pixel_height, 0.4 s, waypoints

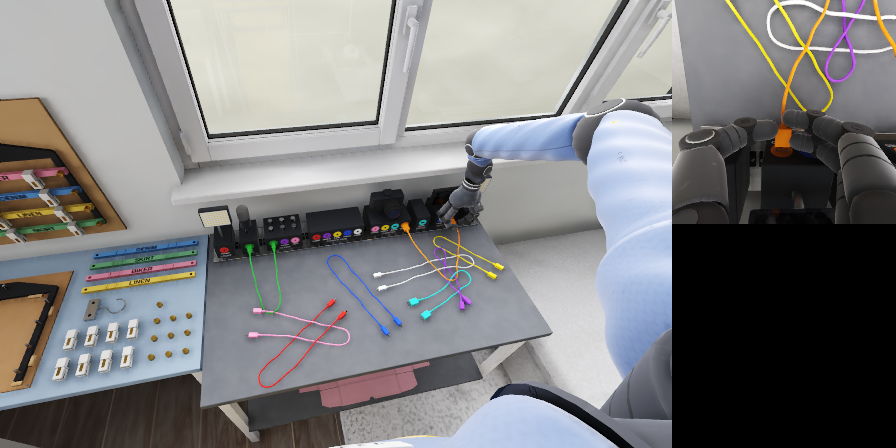R 474 909 813, -4 99 -11, -98 -6 -21, 8, tips 0 -19 158, 15 7 160, -15 17 160. Base. Head -16 49. Camera 960, 3 75 66, 100 -3 0

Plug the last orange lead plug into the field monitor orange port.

R452223052500500500492t500520487i500484490m500482490 B500500500
